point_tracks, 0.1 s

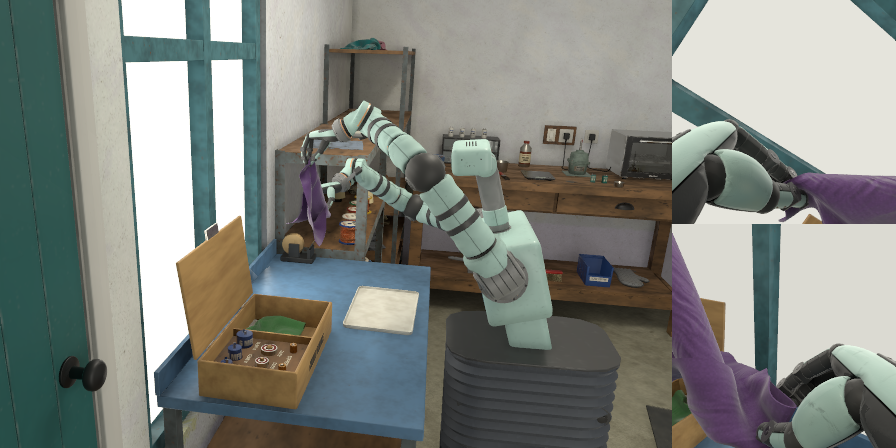R -48 -46 1830, -11 87 -48, -99 -16 -5, 16, tips 12 25 104, 18 54 105, 4 54 105. L -76 -175 1629, -42 87 25, 86 47 -19, 0, tips 13 -33 106, 18 -42 105, 6 -42 107. Base. Camera 758, 3 -96 -28
0: (324.5, 176.4, 1.887)
1: (325.4, 209.2, 1.831)
2: (314.1, 207.4, 1.829)
3: (0.012, 0.025, 0.104)
4: (0.018, 0.054, 0.105)
5: (0.004, 0.054, 0.105)
10: (325.7, 120.6, 1.599)
11: (310.8, 161.7, 1.627)
12: (304.6, 158.5, 1.631)
13: (0.013, -0.033, 0.106)
14: (0.018, -0.042, 0.105)
15: (0.006, -0.042, 0.107)
base: (0.000, 0.000, 0.000)

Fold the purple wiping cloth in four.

0: (326.3, 173.6, 1.898)
1: (328.4, 206.3, 1.841)
2: (314.8, 204.1, 1.839)
3: (0.012, 0.020, 0.104)
4: (0.018, 0.059, 0.105)
5: (0.004, 0.058, 0.105)
10: (325.7, 120.6, 1.598)
11: (310.8, 161.7, 1.627)
12: (304.7, 158.5, 1.630)
13: (0.015, -0.060, 0.095)
14: (0.016, -0.026, 0.098)
15: (0.004, -0.032, 0.101)
